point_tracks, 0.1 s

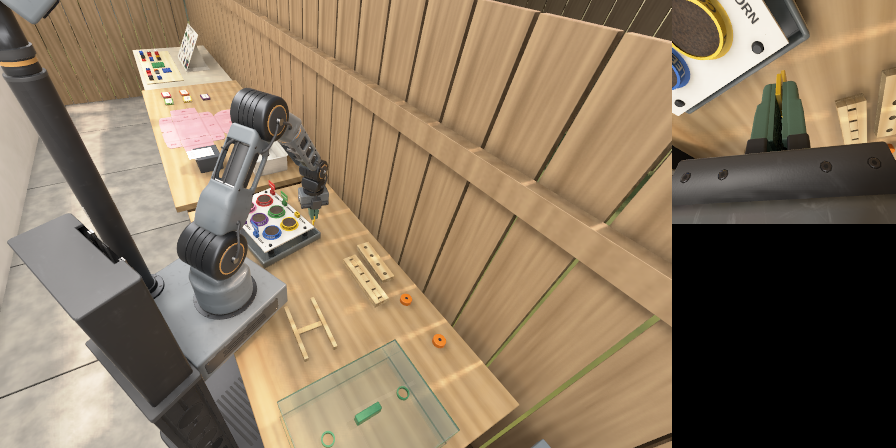R -81 -37 1149, -6 74 67, 95 -17 26, 3. Base. Camera 1691, 6 -74 -67
0: (312.5, 185.0, 1.068)
1: (309.0, 213.0, 1.146)
2: (315.4, 212.0, 1.152)
base: (0.000, 0.000, 0.000)

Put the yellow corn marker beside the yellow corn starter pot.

0: (301.2, 175.4, 1.099)
1: (299.3, 203.7, 1.176)
2: (304.2, 202.1, 1.185)
